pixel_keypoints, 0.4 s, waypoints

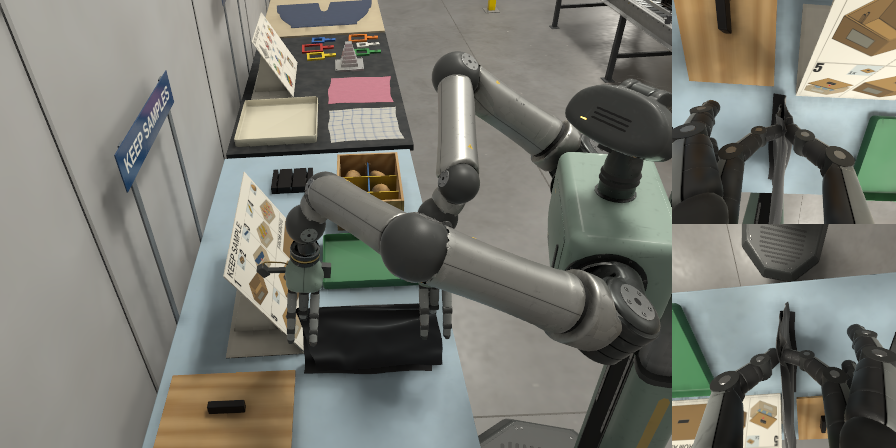R 202 173 1190, 4 80 60, 1 60 -80, 0, tips 0 -12 143, 23 77 145, 0 5 143, -23 77 145. L -69 184 1200, -5 79 61, 0 -61 79, 0, tips 0 9 143, 23 -78 145, 0 -8 143, -23 -87 141. Base. Camera 1052, -5 -80 -60

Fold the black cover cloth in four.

R592556560588611555589621555t500526484i500500500m500467477r500501500 L471563559470617554470627555t500475485i500500500m500534477r500498499 B500500500
